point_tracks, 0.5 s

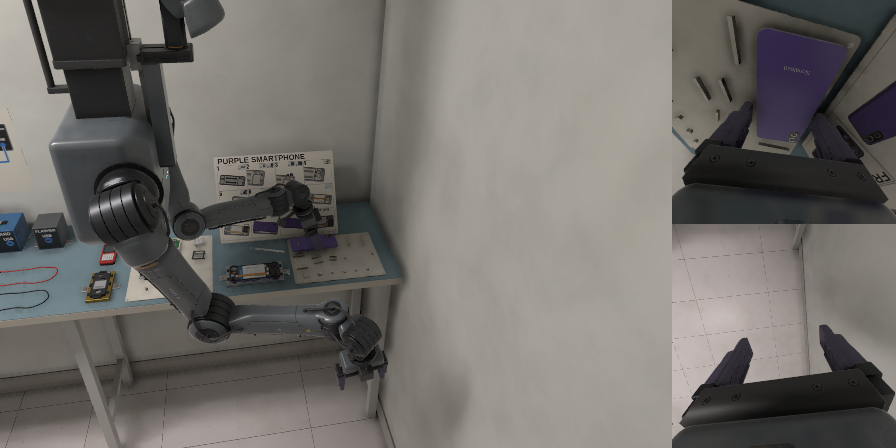R 62 383 1304, 3 65 76, 96 -23 16, 94. L -70 53 1835, 28 75 60, -23 -55 80, 83. Base. Camera 1106, 3 -82 -56
0: (360.5, 354.1, 1.213)
1: (338.1, 382.7, 1.294)
2: (381.6, 370.2, 1.313)
10: (304.1, 212.1, 1.763)
11: (312.1, 229.9, 1.876)
12: (318.1, 246.8, 1.793)
base: (0.000, 0.000, 0.000)

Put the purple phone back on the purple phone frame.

10: (304.1, 210.6, 1.760)
11: (312.5, 229.5, 1.868)
12: (317.7, 244.3, 1.795)
